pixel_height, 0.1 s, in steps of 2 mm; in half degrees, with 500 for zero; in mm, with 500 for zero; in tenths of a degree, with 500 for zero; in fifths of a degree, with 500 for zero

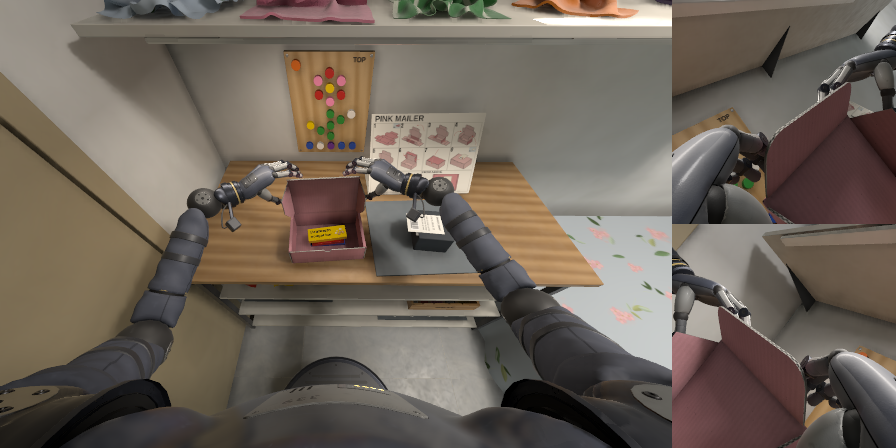R 63 458 496, -64 69 35, -61 -73 32, 83, tips 15 -3 124, 21 96 125, 4 95 125, -13 96 122, -28 97 106. L -136 459 482, 59 69 43, -55 73 -41, 83, tips 15 2 124, 21 -96 125, 5 -96 125, -13 -96 122, -28 -97 106. Base. Head 0 53. Camera 1449, 0 80 61, 100 0 0

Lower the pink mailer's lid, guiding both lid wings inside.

R351187494499493498499t500500500i500500500m500499500r500500500l500500500 L294190494499506503499t500500500i500499500m500500500r500500500l500500500 B500500500
